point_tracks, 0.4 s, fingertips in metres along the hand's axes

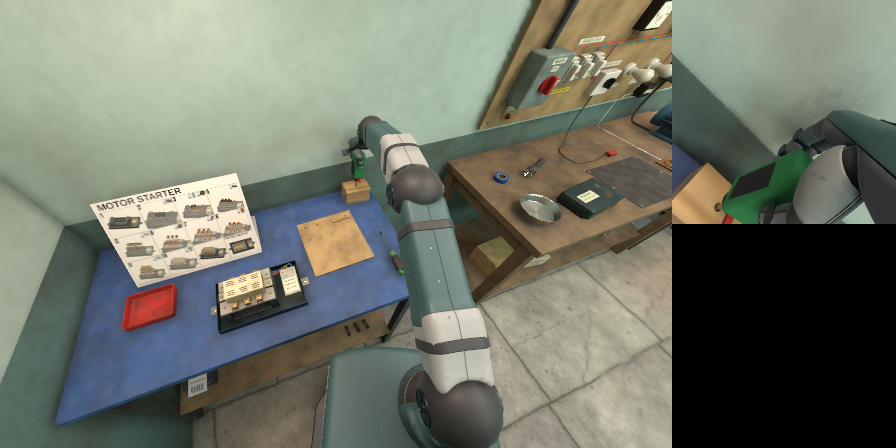R 82 -242 975, 12 58 80, -28 -76 59, 35, tips 11 21 124, 23 70 125, 6 72 125. Base. Camera 805, 0 -63 -78
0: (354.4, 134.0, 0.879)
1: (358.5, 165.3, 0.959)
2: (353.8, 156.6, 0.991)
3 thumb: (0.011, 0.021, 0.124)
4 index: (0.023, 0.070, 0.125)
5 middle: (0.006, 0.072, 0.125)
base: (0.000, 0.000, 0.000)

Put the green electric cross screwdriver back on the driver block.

0: (354.3, 135.8, 0.884)
1: (357.8, 165.5, 0.969)
2: (354.4, 159.1, 0.993)
3 thumb: (0.017, 0.059, 0.110)
4 index: (0.021, 0.052, 0.120)
5 middle: (0.005, 0.053, 0.118)
